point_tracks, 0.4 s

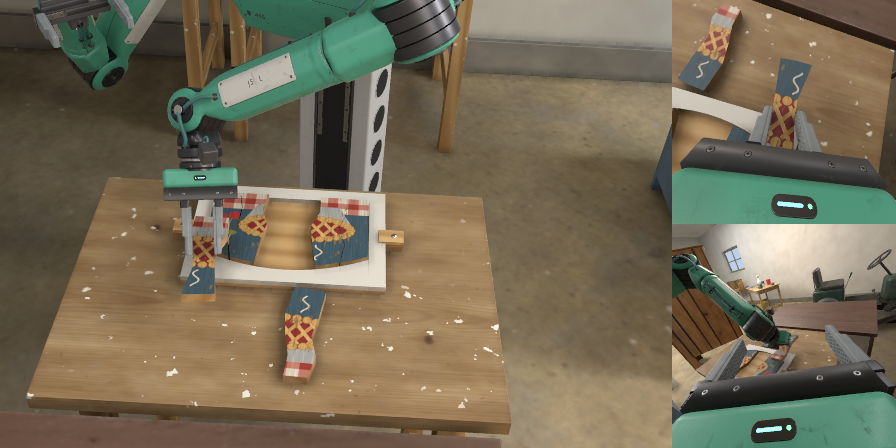R -388 -310 1425, 49 63 -60, -87 33 -36, 110. L -205 35 1385, 3 100 7, -99 3 -10, 33. Camera 1016, 4 -76 -65
0: (67.1, -8.3, 1.497)
1: (129.7, 17.9, 1.449)
2: (50.3, 38.5, 1.402)
10: (199.4, 167.9, 1.377)
11: (185.2, 246.4, 1.382)
12: (219.6, 245.1, 1.388)

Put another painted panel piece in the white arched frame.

0: (67.3, -8.2, 1.497)
1: (129.8, 18.1, 1.449)
2: (50.3, 38.6, 1.402)
10: (261.9, 144.0, 1.431)
11: (251.6, 219.6, 1.438)
12: (278.4, 218.4, 1.442)
